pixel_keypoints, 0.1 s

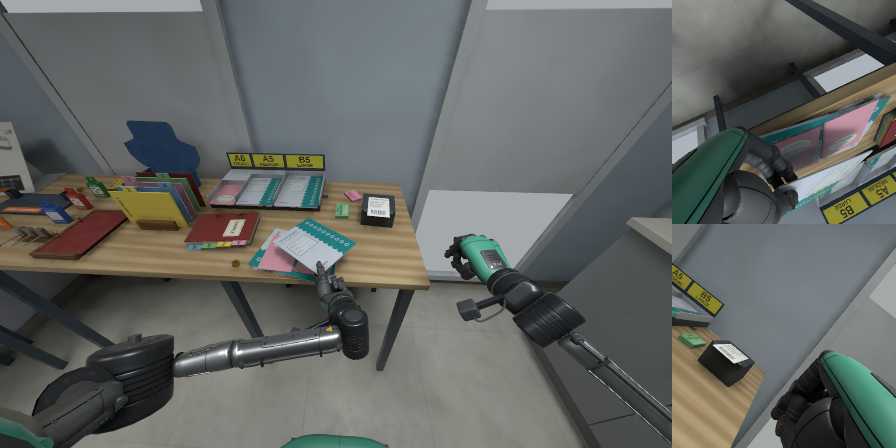R 273 75 538, -6 18 98, -9 -98 18, 0, tips 21 44 80, 18 48 124, 6 44 74, -10 40 66, -22 38 59. L -42 114 583, -29 -74 60, 4 -64 -77, 0, tips 15 -40 124, 23 -55 125, 6 -54 125, -10 -42 56, -22 -42 51. Base. Head 3 38. Camera 1403, 0 -76 -65

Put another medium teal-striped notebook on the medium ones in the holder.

R647541499613551499611539499t500501500i500500500m500500500r500500501l500500501 L494625495488554500488559500t501482492i499507497m500509496r500500500l501501501 B500500500 E501500
